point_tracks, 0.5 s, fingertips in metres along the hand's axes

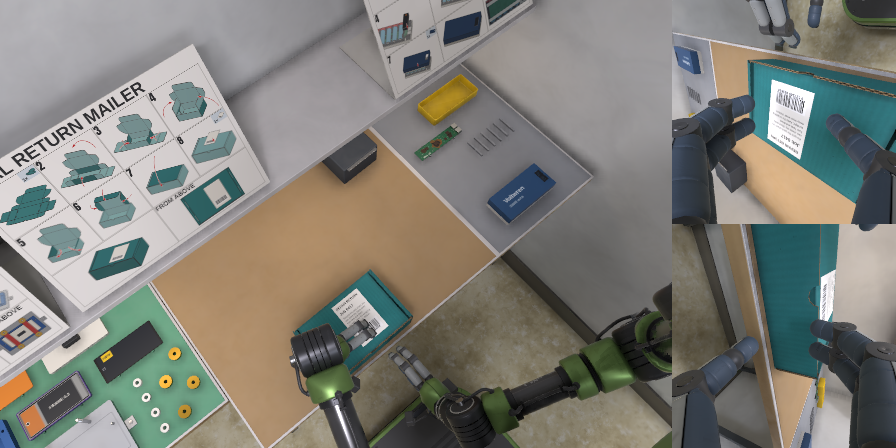R 147 310 1169, -56 -48 68, -29 -65 -70, 46, tips 0 -32 145, 12 31 147, -12 30 147. L 45 249 1101, 53 -7 85, -57 71 41, 65, tips 0 48 145, 12 -34 147, -12 -34 147. Base. Camera 2052, -4 -41 -91
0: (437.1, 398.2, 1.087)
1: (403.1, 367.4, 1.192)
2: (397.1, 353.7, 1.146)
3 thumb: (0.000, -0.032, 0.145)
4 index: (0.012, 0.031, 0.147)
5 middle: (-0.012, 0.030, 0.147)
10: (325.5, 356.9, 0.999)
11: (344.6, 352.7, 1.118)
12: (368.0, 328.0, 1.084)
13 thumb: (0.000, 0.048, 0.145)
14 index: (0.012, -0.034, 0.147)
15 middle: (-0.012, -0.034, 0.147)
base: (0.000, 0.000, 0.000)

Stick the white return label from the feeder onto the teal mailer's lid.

0: (480.8, 371.0, 1.055)
1: (442.1, 342.6, 1.162)
2: (437.1, 325.7, 1.111)
3 thumb: (0.000, -0.036, 0.145)
4 index: (0.012, 0.035, 0.146)
5 middle: (-0.012, 0.035, 0.147)
10: (261.9, 394.4, 0.945)
11: (290.5, 384.4, 1.062)
12: (310.3, 362.8, 1.032)
13 thumb: (0.000, 0.036, 0.146)
14 index: (0.012, -0.035, 0.146)
15 middle: (-0.012, -0.035, 0.147)
